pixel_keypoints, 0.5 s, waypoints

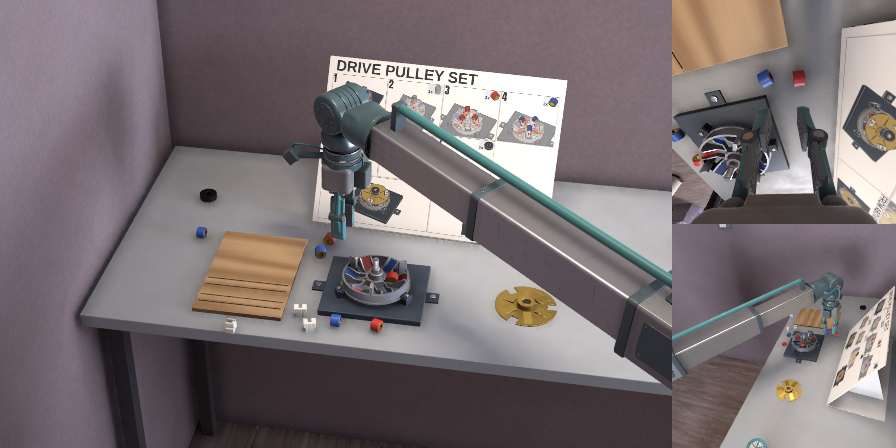R 11 0 1935, 1 82 58, 36 -54 76, 30. Base. Camera 1185, 0 -82 -58

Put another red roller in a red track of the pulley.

R495410517489507517501484516 B500500500
